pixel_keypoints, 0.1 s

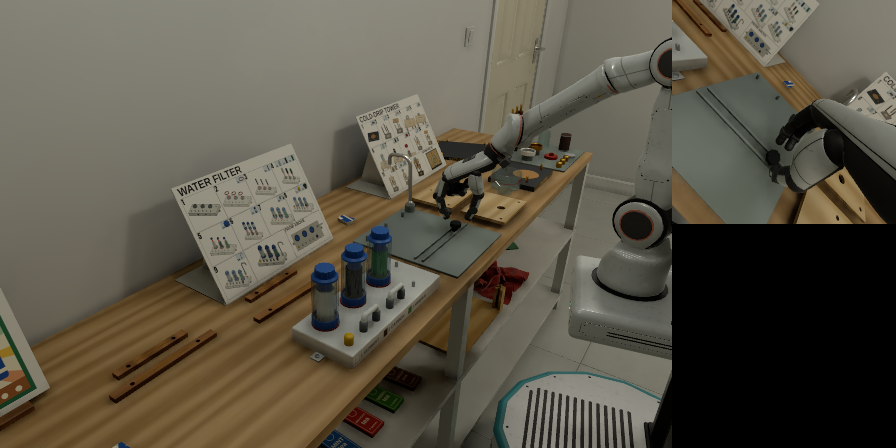R 359 -33 1583, 1 90 44, -93 -16 33, 40, tips 21 36 177, 34 97 178, 8 97 178, -14 57 94, -30 55 85. Base. Camera 1517, 0 -90 -44

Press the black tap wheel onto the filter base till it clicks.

R624427501628486502611482500t500501500i500500500m500500500r500500499l500501499
